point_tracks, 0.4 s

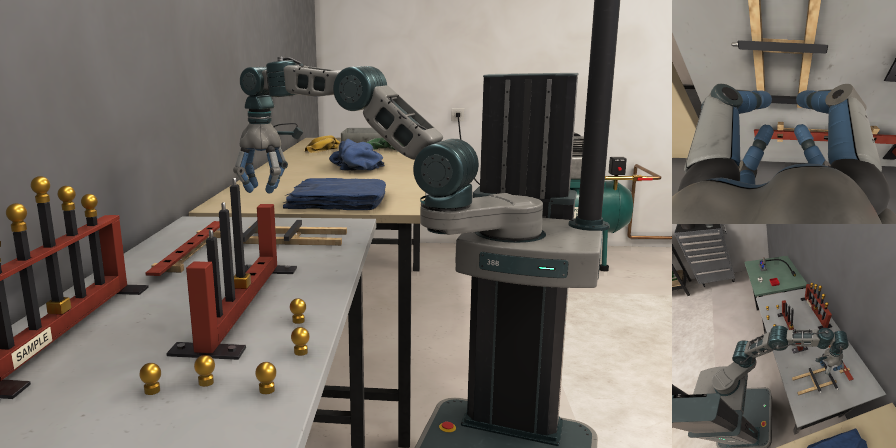R -193 -103 1598, 0 96 28, -78 17 -60, 52, tips 0 -35 157, 36 0 157, 0 35 157, -36 0 157. Base. Camera 452, -3 -97 -26
0: (259.3, 137.1, 1.565)
1: (272.3, 181.5, 1.620)
2: (248.8, 185.2, 1.577)
3: (0.000, -0.035, 0.157)
4: (0.036, 0.000, 0.157)
5: (0.000, 0.035, 0.157)
6: (-0.036, 0.000, 0.157)
base: (0.000, 0.000, 0.000)

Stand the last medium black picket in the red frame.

0: (253.1, 157.6, 1.640)
1: (267.3, 199.5, 1.692)
2: (244.1, 203.7, 1.651)
4: (0.036, 0.000, 0.158)
5: (0.000, 0.035, 0.158)
